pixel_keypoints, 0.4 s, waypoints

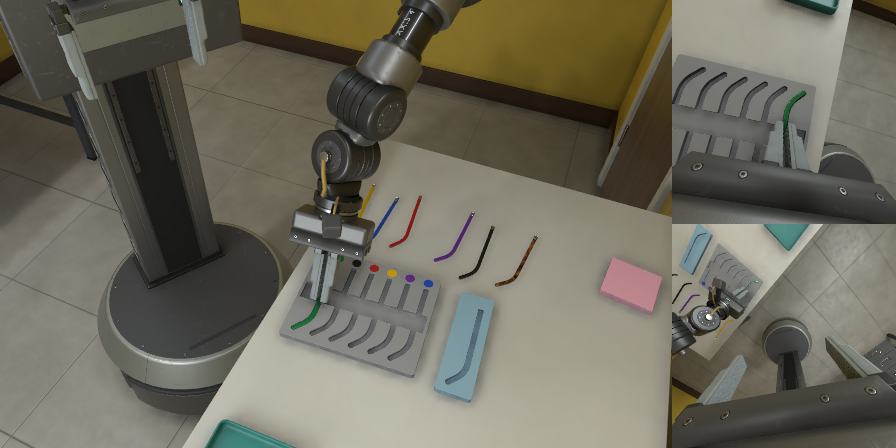R -200 -164 601, 0 68 73, -84 39 -37, 110. L -22 101 850, -17 93 31, -94 -25 24, 5. Camera 1514, 0 -68 -73

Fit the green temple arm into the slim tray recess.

R278114500 L515470466493585466506591468
